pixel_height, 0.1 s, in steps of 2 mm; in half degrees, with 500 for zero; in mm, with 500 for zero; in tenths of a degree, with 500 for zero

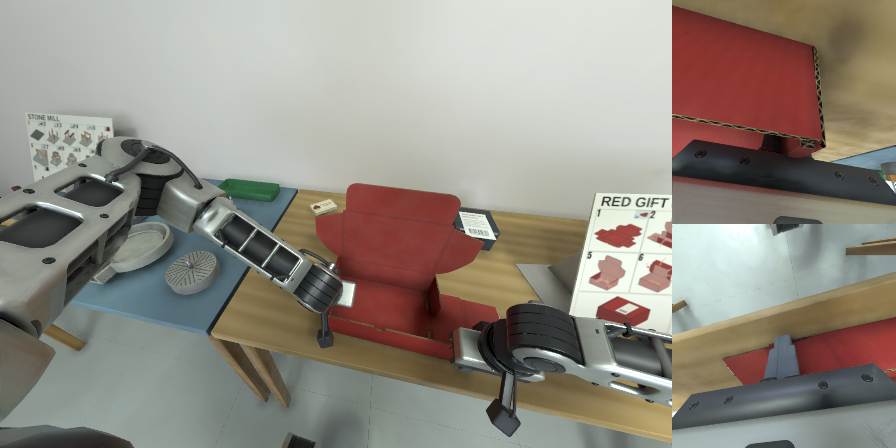R 247 478 155, 2 98 17, -97 -2 24, 0. L -7 475 313, 10 85 52, -97 -2 22, 10. Base. Camera 1260, 0 64 77, 100 0 0

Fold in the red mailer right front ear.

R457341392494499510501 L332292386504499502490 B500500500
